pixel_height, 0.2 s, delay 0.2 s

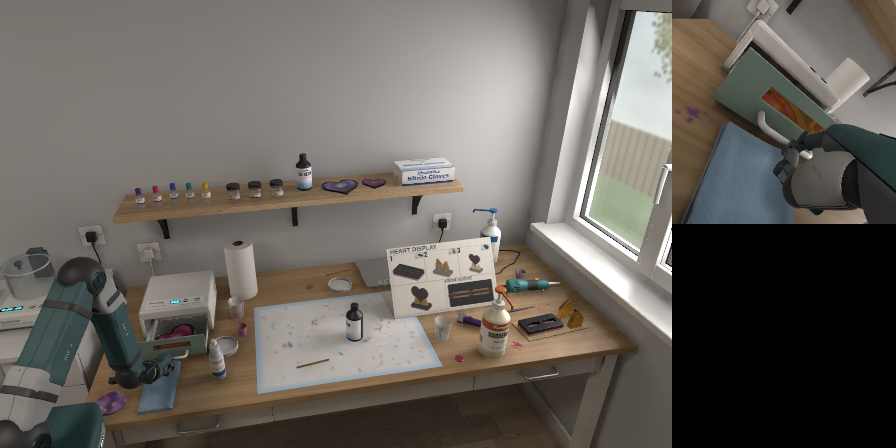R -561 1105 1137, 5 97 24, 19 -25 95, 0, tips 32 78 94, 28 108 122, 5 40 64. Base. Camera 1121, -1 45 89, 100 2 0

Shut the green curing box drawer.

R169367014505496499500t500500500i501504499m500499501 B500500500
